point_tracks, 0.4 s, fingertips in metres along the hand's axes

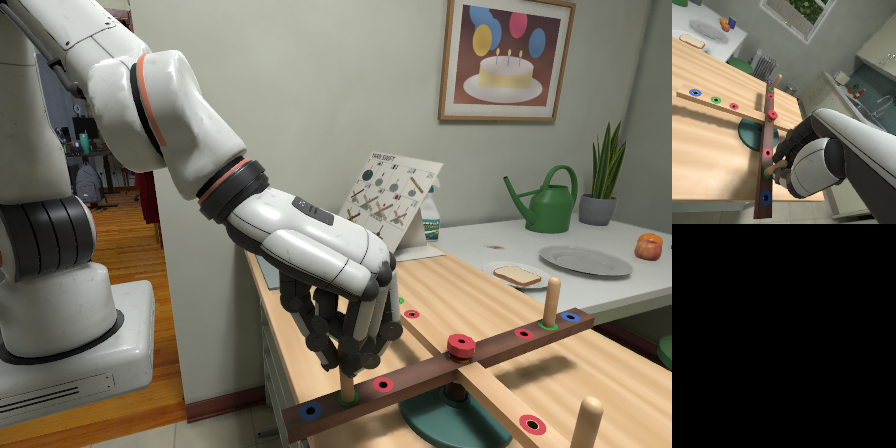R 7 138 376, 8 95 30, 100 -6 -5, 2, tips 21 53 176, 34 79 178, 9 74 177, -15 61 79, -31 59 72. Base. Camera 367, 1 -96 -28
0: (333.0, 247.8, 0.341)
1: (331.6, 351.5, 0.377)
2: (351.8, 350.7, 0.376)
3 thumb: (0.021, 0.053, 0.176)
4 index: (0.034, 0.079, 0.178)
5 middle: (0.009, 0.074, 0.177)
6 ring: (-0.015, 0.061, 0.079)
7 little: (-0.031, 0.059, 0.072)
base: (0.000, 0.000, 0.000)

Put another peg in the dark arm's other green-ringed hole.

0: (343.7, 238.4, 0.342)
1: (335.5, 343.6, 0.376)
2: (354.1, 343.7, 0.375)
3 thumb: (0.023, 0.066, 0.172)
4 index: (0.031, 0.068, 0.174)
5 middle: (0.009, 0.073, 0.177)
